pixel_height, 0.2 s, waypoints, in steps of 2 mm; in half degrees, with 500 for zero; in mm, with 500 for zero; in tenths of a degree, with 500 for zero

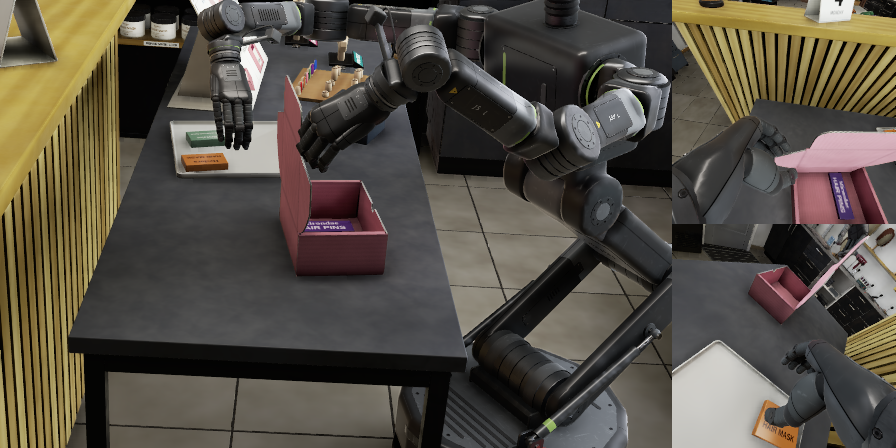R -136 731 1897, 0 100 0, 30 0 -95, 70, tips 15 4 125, 21 90 126, 4 89 125, -13 89 122, -27 92 108. L 26 569 1463, -12 80 59, 88 -18 43, 26, tips 15 -26 124, 21 -67 125, 4 -68 125, -12 -68 122, -27 -71 110. Base. Camera 1614, 3 43 90, 100 -7 0

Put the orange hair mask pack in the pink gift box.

R212133436500500501501t500500500i500500500m500500500r500500500 L324143522500500500501t500500500i500500500m500500500r500500500l500500500 B500500500
